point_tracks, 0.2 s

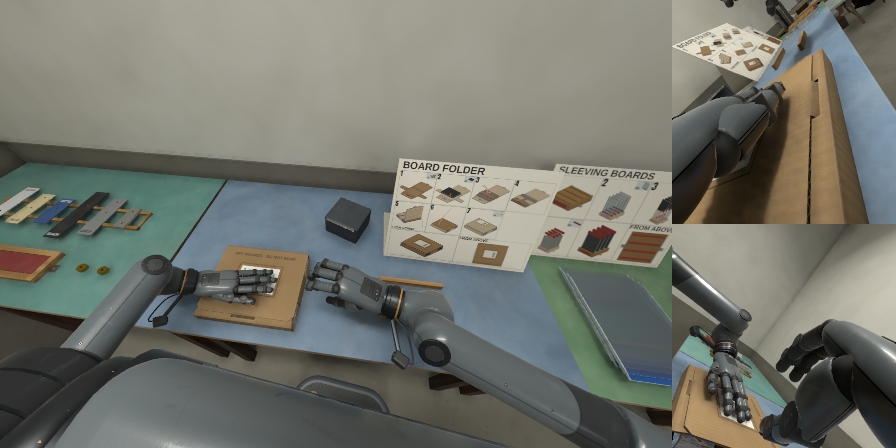R -31 148 489, -70 21 68, -60 -68 -42, 50, tips 16 14 124, 27 80 125, 6 80 125, -16 80 121. L -263 210 643, 29 55 78, -93 34 11, 28, tips 58 -103 74, 33 -142 97, 6 -153 102, -22 -143 99. Base. Head 12 50. Camera 1421, 0 -64 -77
0: (364.7, 290.6, 0.408)
1: (330.7, 299.5, 0.503)
2: (310.7, 281.8, 0.475)
3: (0.016, 0.014, 0.124)
4: (0.027, 0.080, 0.125)
5: (0.006, 0.080, 0.125)
6: (-0.016, 0.080, 0.121)
10: (213.4, 281.6, 0.549)
11: (236.0, 298.8, 0.645)
12: (250.8, 293.7, 0.640)
13: (0.058, -0.103, 0.074)
14: (0.033, -0.142, 0.097)
15: (0.006, -0.153, 0.102)
16: (-0.022, -0.143, 0.099)
base: (0.000, 0.000, 0.000)
head: (0.210, 0.874)

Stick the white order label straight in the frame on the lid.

0: (364.6, 290.3, 0.409)
1: (330.8, 299.3, 0.505)
2: (310.7, 281.6, 0.476)
3: (0.017, 0.014, 0.124)
4: (0.027, 0.079, 0.125)
5: (0.006, 0.079, 0.125)
10: (216.8, 282.0, 0.554)
11: (238.7, 299.3, 0.648)
12: (249.3, 296.1, 0.646)
13: (0.059, -0.104, 0.074)
14: (0.033, -0.140, 0.099)
15: (0.006, -0.147, 0.108)
16: (-0.022, -0.143, 0.097)
head: (0.208, 0.873)
